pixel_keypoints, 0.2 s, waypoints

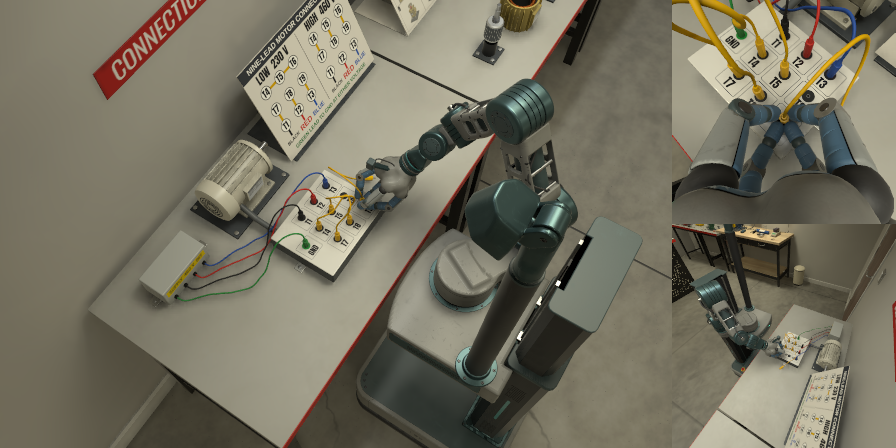R 75 -60 1677, -59 48 65, 41 -51 75, 13, tips 0 -19 157, 20 0 157, 0 13 157, -13 0 156. Base. Camera 1539, -5 -46 -89

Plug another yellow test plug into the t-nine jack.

R560426500527466503530460497t500520486i465500476m500465474r533500475 B500500500
